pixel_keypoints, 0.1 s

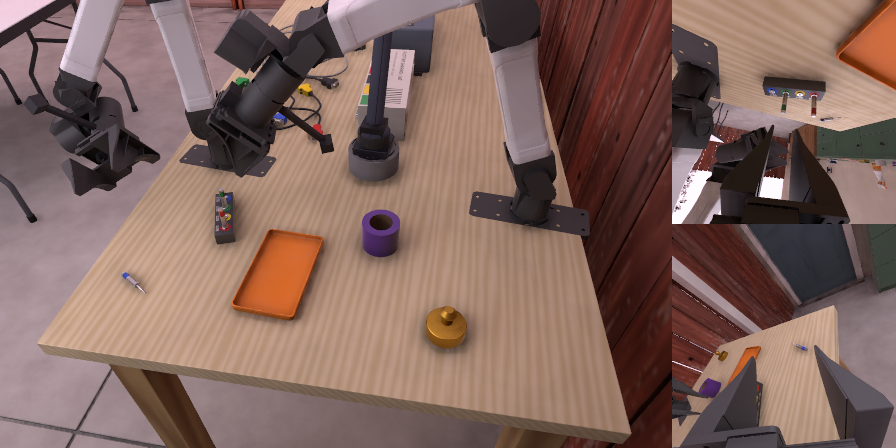R -385 -75 768, 33 82 -48, -86 47 20, 75. L -154 -96 797, -64 56 53, -1 68 -73, 26. Camera 585, -4 -73 -69

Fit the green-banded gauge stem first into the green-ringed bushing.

L450316474409406481412384477
